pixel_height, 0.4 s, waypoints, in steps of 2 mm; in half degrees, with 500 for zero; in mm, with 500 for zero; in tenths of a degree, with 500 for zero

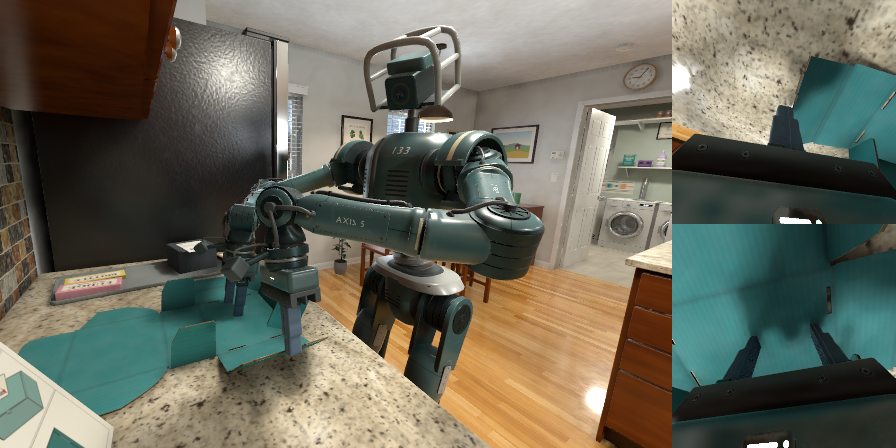R -234 336 676, -12 99 -8, -56 0 83, 70. L -56 270 415, 11 98 -15, -55 18 81, 0. Base. Camera 1266, 1 19 98, 100 -3 0

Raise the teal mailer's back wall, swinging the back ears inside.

R233308459500500499500 L282310518513500508501
